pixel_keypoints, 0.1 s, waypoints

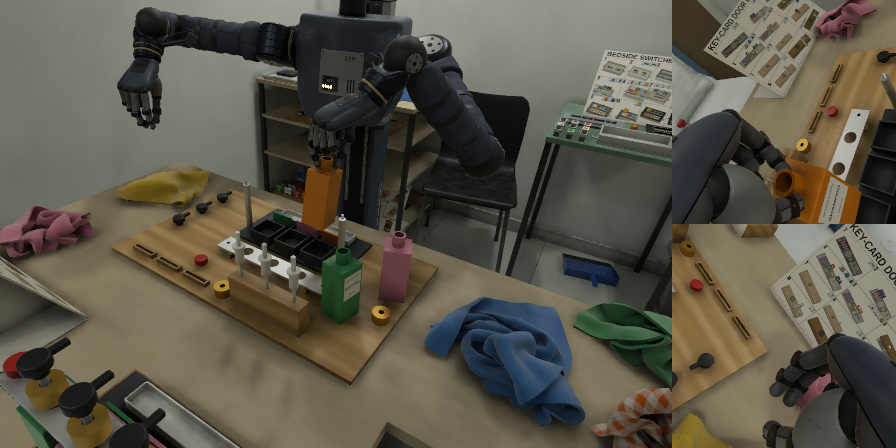R -432 -243 1004, -3 85 52, -13 51 -85, 20, tips 14 29 124, 23 65 125, 6 64 125, -10 40 66, -21 39 60. L -16 -116 790, -15 87 48, 95 -1 31, 7, tips 15 -33 124, 15 -64 125, 6 -45 63, -10 -43 56, -22 -42 51. Base. Camera 1357, 3 -85 -52

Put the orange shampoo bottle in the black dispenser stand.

R307265501321342497314348503t500500500m500500500r500501499l500500500 L499354550495444546485443550t505465483i507534483r500500500l501501501 B500500501
